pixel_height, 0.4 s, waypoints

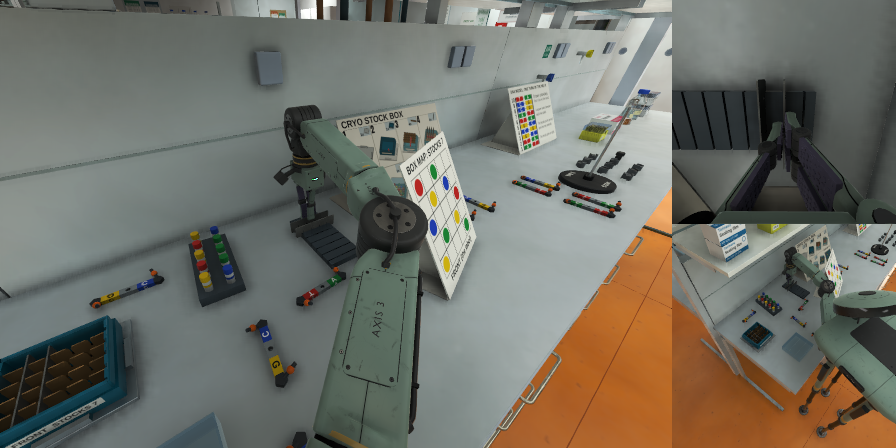R -74 403 628, 0 100 0, -56 0 83, 1. Base. Camera 452, 0 57 82, 100 0 0

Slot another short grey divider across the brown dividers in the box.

R302200097501509500499 B500500500
